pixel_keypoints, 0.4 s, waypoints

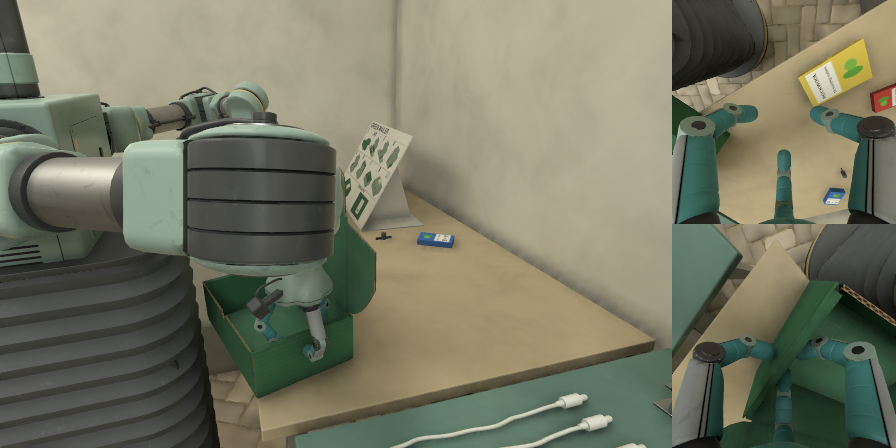R -50 185 637, 3 94 34, -51 -28 82, 26, tips 0 -21 133, 18 10 133, -19 10 133. L -187 -39 1003, 3 94 34, -29 -31 91, 67, tips 0 41 143, 36 -20 144, -36 -21 143. Base. Camera 441, -3 -94 -34

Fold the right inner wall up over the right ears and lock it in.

R461575500471690509462674491t500506500i492495500m507496500 L416399500419466503423483497t500500500i500500500m500500500 B500500500
